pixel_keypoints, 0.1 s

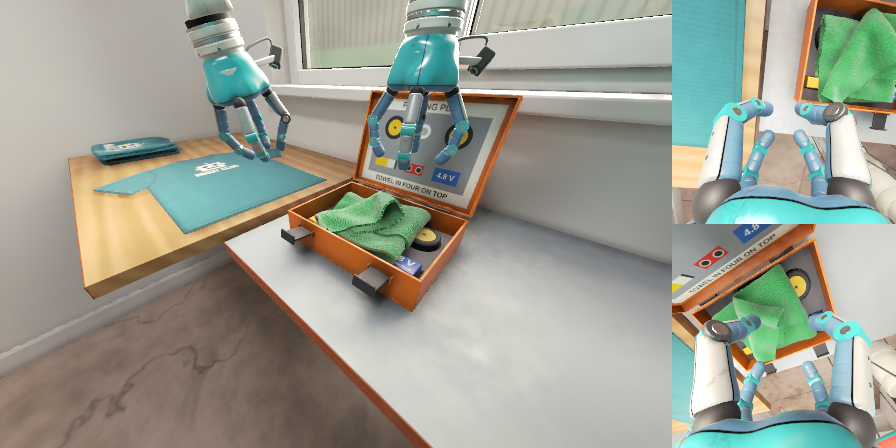R 104 -102 317, 0 84 55, -41 50 -77, 69, tips 0 -41 123, 41 0 123, 0 41 123, -42 0 123. L -118 -126 370, 20 72 66, 96 -28 1, 36, tips 0 25 123, 25 0 123, 0 -25 123, -25 0 123. Base. Head 0 33. Camera 262, 0 -84 -55

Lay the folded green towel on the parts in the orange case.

R584252550560389551575419530t500500499i500500500m500501500r500500500 L390255501443379500414392501t500500500i501500500m500499500r499500500 B500500500 E501500
